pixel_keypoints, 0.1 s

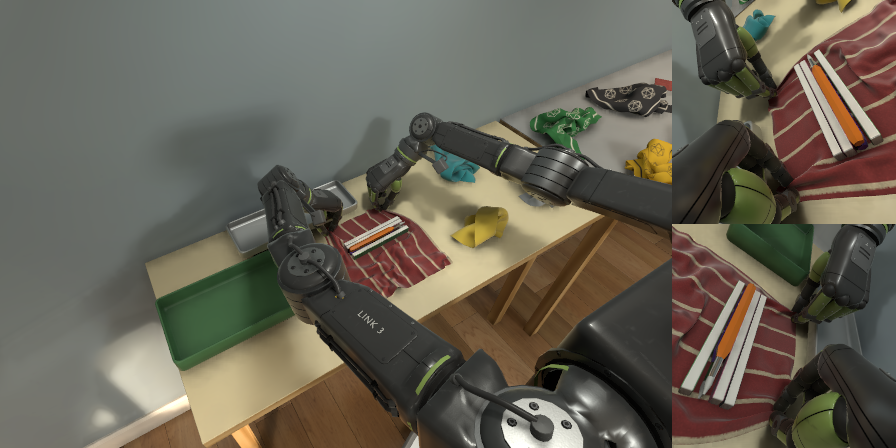R 118 -44 1018, 1 69 73, -94 26 -23, 0, tips 16 41 122, 17 53 123, 7 43 64, -10 41 58, -21 41 52. L -19 15 967, 2 68 73, -77 48 -43, 0, tips 16 -40 123, 16 -55 123, 7 -44 63, -10 -41 57, -22 -42 51. Base. Camera 1515, -2 -68 -74

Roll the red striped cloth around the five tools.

R548418502t500504499i500496499m500501499r499501498l500501499 L490455504487513502496505505t500495499i501505499m500500500r500500500l500500500
